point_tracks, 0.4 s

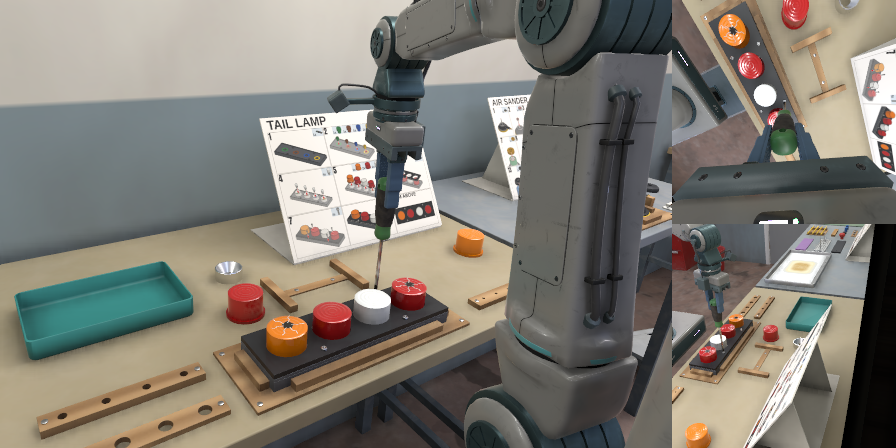R 79 -44 802, -5 91 40, -28 -40 87, 31. Base. Camera 1351, 6 -92 -40
0: (393.5, 117.5, 0.754)
1: (391.9, 200.3, 0.780)
2: (379.9, 188.8, 0.824)
base: (0.000, 0.000, 0.000)

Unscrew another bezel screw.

0: (392.2, 117.9, 0.752)
1: (381.0, 196.6, 0.793)
2: (388.2, 193.3, 0.808)
